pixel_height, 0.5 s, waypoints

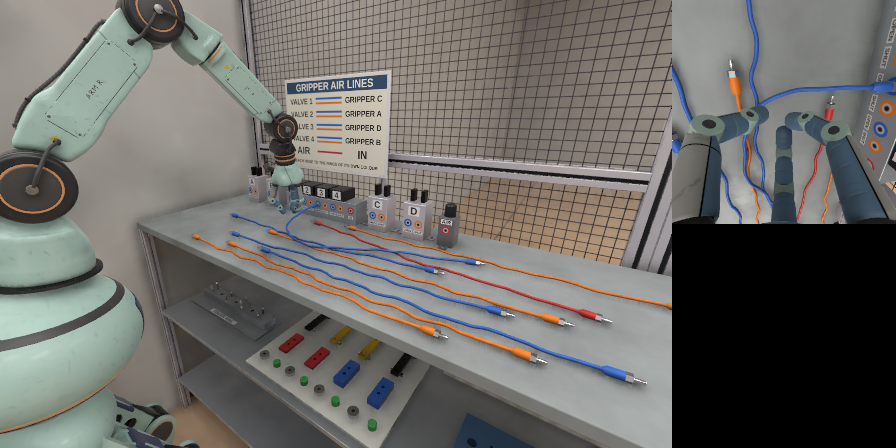R -142 287 940, 3 98 20, 93 -10 35, 15, tips 0 -27 146, 9 5 147, -8 5 147. Base. Camera 366, -1 34 94, 100 2 0

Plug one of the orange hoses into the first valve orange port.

R286214066515451517501t500500500i500500500m500500500 B500500500
